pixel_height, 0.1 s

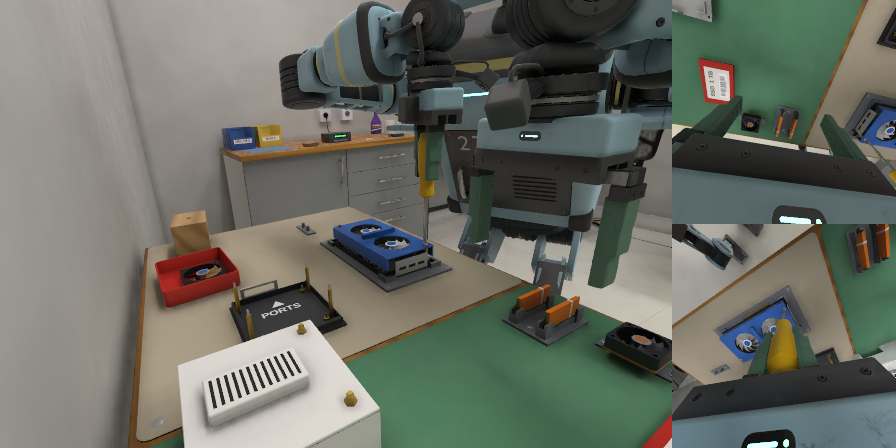R 141 99 537, -2 100 0, 20 0 -98, 27. L 181 136 297, 0 100 0, -46 0 89, 110. Base. Camera 274, -2 32 95, 100 6 0

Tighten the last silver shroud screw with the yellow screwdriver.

R426171173500560500473 L531247138 B500500500
